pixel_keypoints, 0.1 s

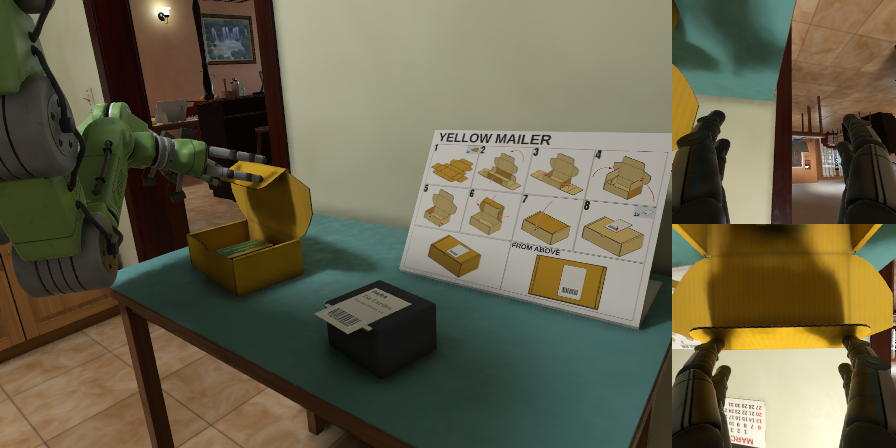R -198 -122 991, 77 6 63, -61 -18 77, 126, tips 19 -74 146, 18 74 147, -18 74 146, -18 -74 147. L -353 -126 1214, 47 35 81, -84 -9 53, 126, tips 18 74 147, 18 -74 147, -18 -74 147, -18 74 147. Base. Camera 388, -8 -95 -29

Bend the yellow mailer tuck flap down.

R358398512428427513396417512t501500500i500500500m500500500 L326391500342423500382427500t500499500i500500500m500500500r500500500 B500500500
